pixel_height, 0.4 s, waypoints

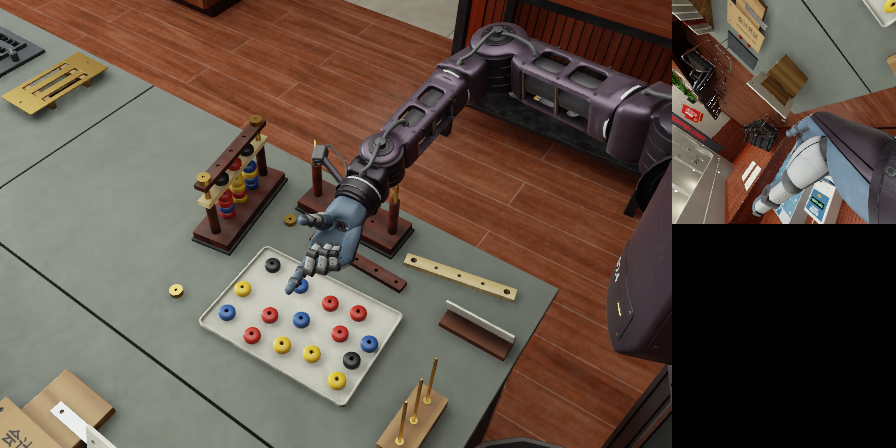R -55 620 494, -48 -45 -75, -21 89 -40, 61, tips 13 -11 103, 13 89 104, 5 37 63, -8 34 56, -18 32 51. Base. Camera 1061, -1 75 66, 100 1 0

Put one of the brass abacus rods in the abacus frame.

R295309361422555371499t500500500i501500500m500500500r500500500l500500500 B500500500
